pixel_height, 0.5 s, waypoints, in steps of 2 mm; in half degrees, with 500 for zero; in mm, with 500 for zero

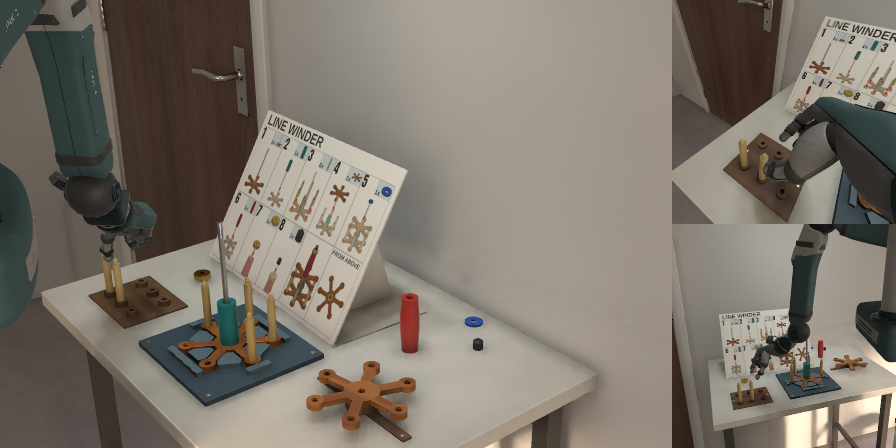R -378 662 1441, -38 86 35, 68 0 74, 22, tips 15 21 124, 15 73 125, 7 43 74. Camera 1538, -1 40 92, 100 3 0

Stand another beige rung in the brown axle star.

R117262423500498500493t500507500i500494500m500500500
